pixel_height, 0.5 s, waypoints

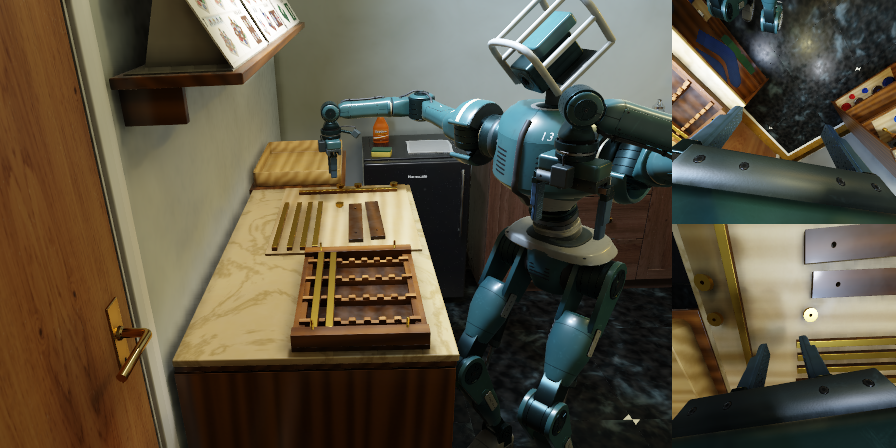R -37 591 1838, 0 100 -1, 17 -1 -99, 42. L 395 408 919, 1 100 0, 62 0 -79, 110. Base. Camera 708, -2 39 92, 100 4 0

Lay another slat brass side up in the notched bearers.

R332168102501520500500 L566221300 B500500500
